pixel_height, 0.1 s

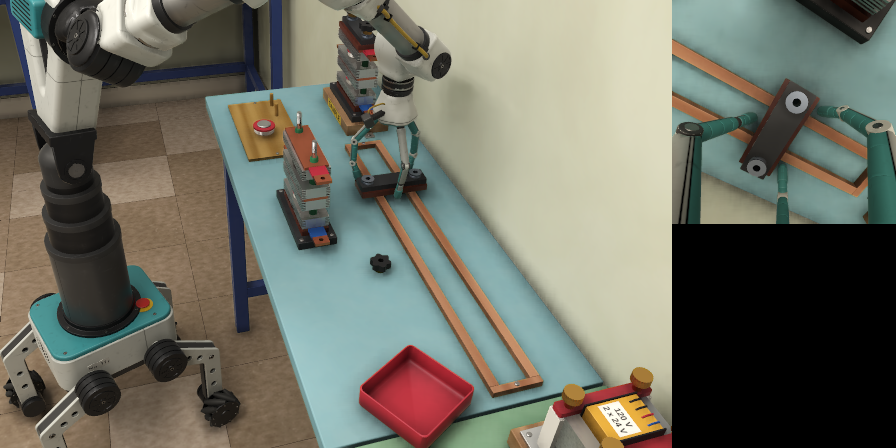R 139 805 1186, 1 100 0, -28 0 96, 99, tips 0 -50 200, 55 28 200, -50 26 200. Camera 828, 2 61 79, 100 -4 0

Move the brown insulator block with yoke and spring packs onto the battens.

R389165057499500500499t500497500i491499500m499501500
